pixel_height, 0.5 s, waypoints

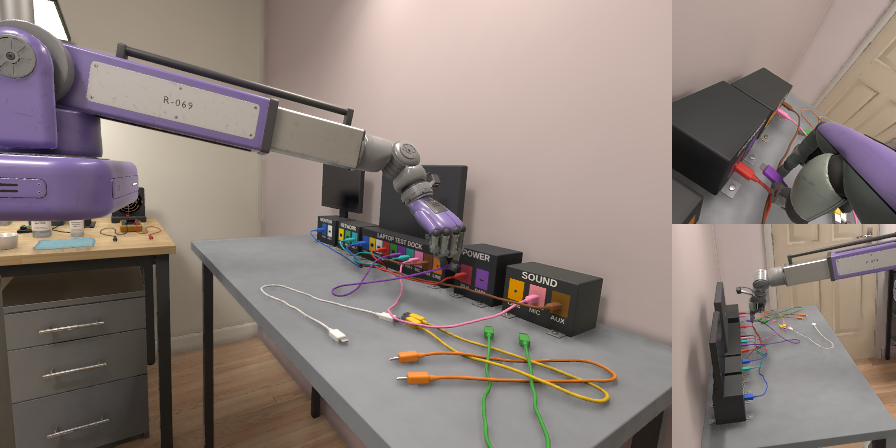R 230 168 698, 13 99 11, 53 3 -85, 0, tips 15 41 121, 16 64 122, 7 32 70, -8 29 64, -17 31 57. Base. Camera 248, 1 14 99, 100 -5 0

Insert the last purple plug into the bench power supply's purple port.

R453263074500500499500t502508497i501492498m500500501r500500499l500500501 B500500500
